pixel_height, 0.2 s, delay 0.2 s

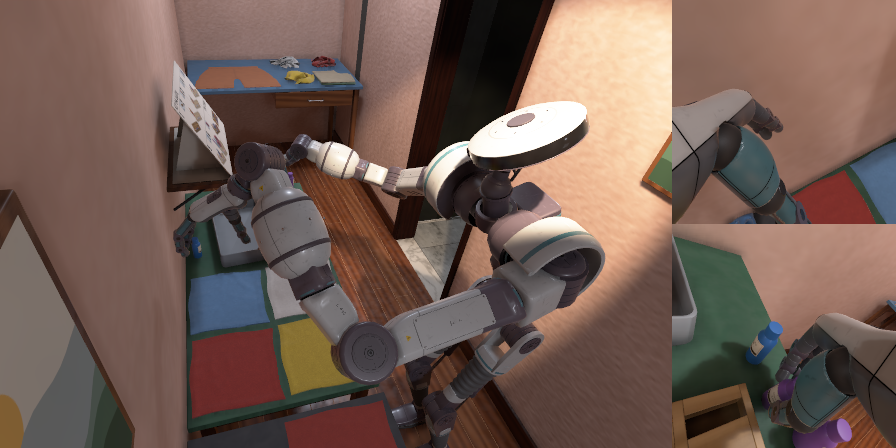R -202 1052 1615, 0 100 0, -88 0 47, 26, tips 21 32 154, 30 79 154, 6 78 155. L -247 664 745, 0 100 1, 96 0 28, 119, tips 22 14 152, 30 -130 154, 6 -130 154. Base. Camera 1110, 4 62 78, 100 -7 0

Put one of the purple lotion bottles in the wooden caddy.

R276183058500500500483t501511497i500492498m500498498
